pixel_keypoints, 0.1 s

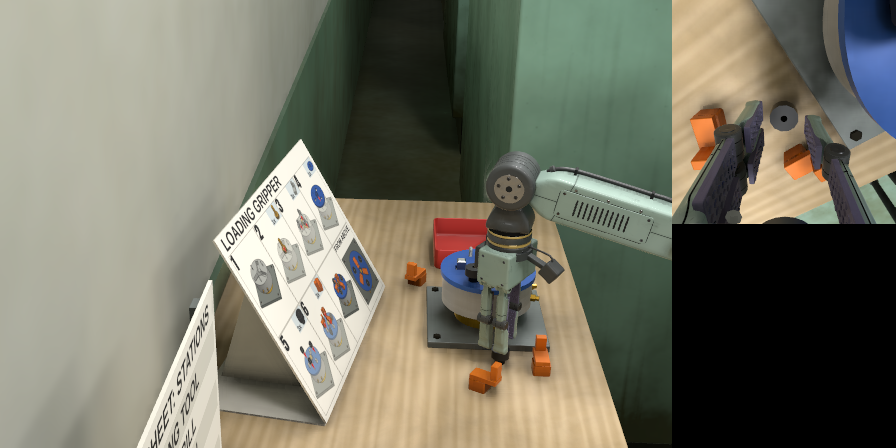R 250 163 1471, 0 91 40, 63 -31 71, 36. Base. Camera 1656, 0 -92 -40

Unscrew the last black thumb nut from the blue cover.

R670529494651648495677628493 B500500500
